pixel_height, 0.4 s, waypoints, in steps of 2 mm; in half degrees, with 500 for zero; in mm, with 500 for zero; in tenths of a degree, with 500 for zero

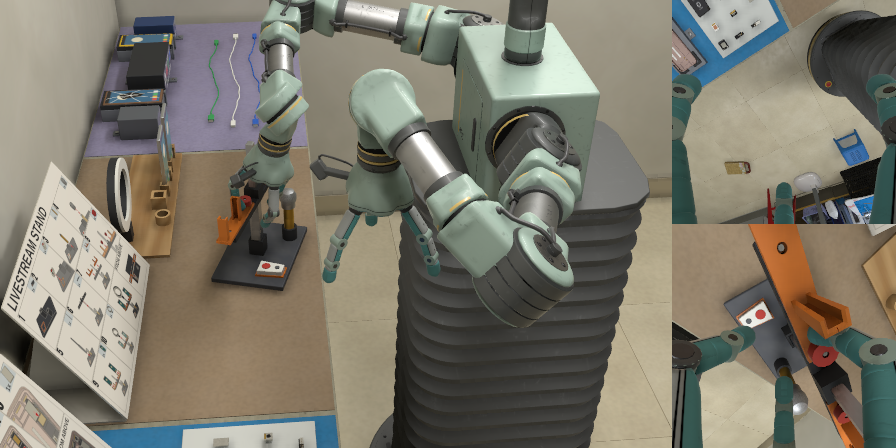R -157 986 1422, -23 97 11, -36 -19 91, 55, tips 0 -36 147, 31 13 146, -31 18 147. L 51 771 1000, 0 100 0, -8 0 100, 142, tips 0 82 147, 71 -41 147, -71 -41 147. Base. Camera 1959, -1 59 81, 100 1 0

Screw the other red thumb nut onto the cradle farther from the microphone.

R251206486500500500502t500500500i500505500m500500500 L377250594500500500500 B500500500
